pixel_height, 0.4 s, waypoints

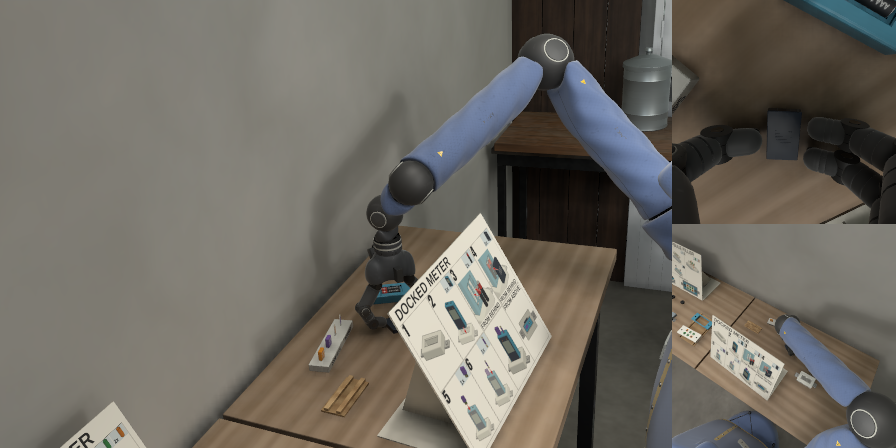R 45 880 1435, 1 100 1, 92 -1 38, 38, tips 0 -31 159, 15 30 160, -15 29 160. Base. Camera 894, -4 40 91, 100 10 0

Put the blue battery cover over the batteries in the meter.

R394321012500500500489t500507500i500495500m500495500 B500500500
